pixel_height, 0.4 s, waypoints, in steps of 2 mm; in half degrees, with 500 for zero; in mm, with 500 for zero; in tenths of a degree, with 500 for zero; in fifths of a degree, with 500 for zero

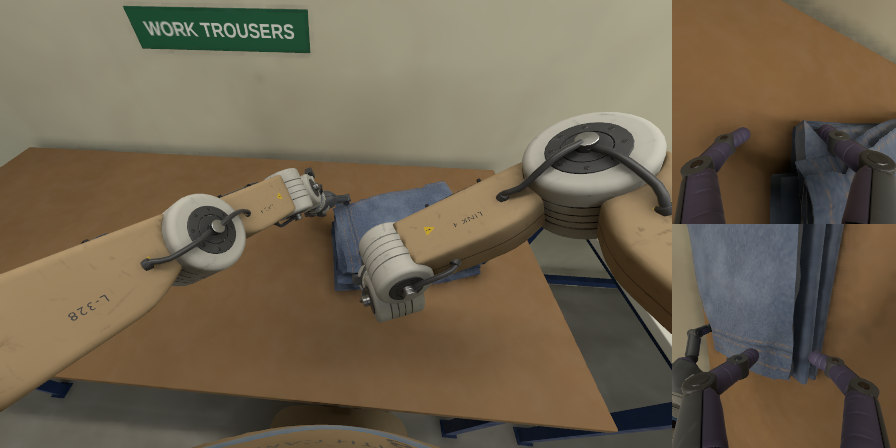R 63 527 327, -7 77 64, 8 64 -76, 54, tips 0 -36 146, 0 35 147. L -15 561 552, 25 77 59, 92 -38 10, 75, tips 0 46 146, 0 -45 147. Base. Head 3 49. Camera 1415, 0 75 66, 100 0 0

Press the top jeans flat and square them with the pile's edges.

R362261444499500502500t500499500i500499499 L330208426500500501485t500497500 B500500500 E500498
